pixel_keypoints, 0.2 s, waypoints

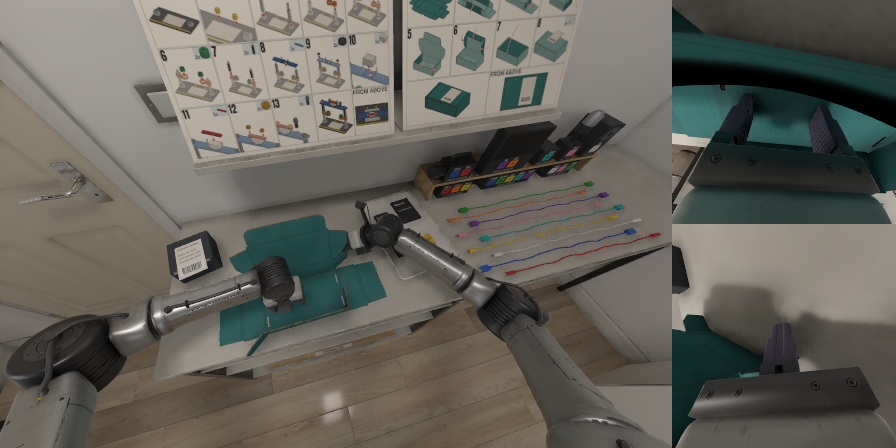R 25 62 732, -66 25 71, 71 -10 69, 0. L -138 223 647, 0 59 81, 97 -21 15, 70. Base. Head -14 54. Camera 670, 0 -59 -81

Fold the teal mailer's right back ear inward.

R537529486505540488510539488 L444594513469609512436622510 B500500500
